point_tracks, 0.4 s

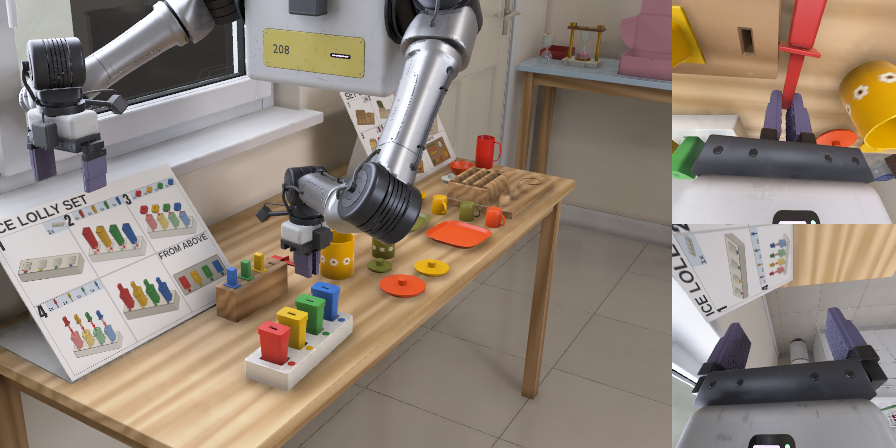R -410 -74 1250, -1 93 38, 88 19 -44, 94. L -57 87 1600, -2 93 38, 64 -28 71, 10. Base. Camera 747, 1 -92 -38
0: (59.6, 98.4, 1.204)
1: (41.8, 169.0, 1.275)
2: (96.4, 181.3, 1.225)
10: (306.0, 210.3, 1.555)
11: (310.9, 264.7, 1.611)
12: (300.8, 269.5, 1.590)
base: (0.000, 0.000, 0.000)

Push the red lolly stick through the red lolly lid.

0: (59.5, 98.3, 1.204)
1: (41.7, 168.9, 1.275)
2: (96.3, 181.2, 1.225)
10: (295.1, 174.9, 1.491)
11: (298.4, 233.4, 1.544)
12: (291.9, 236.8, 1.528)
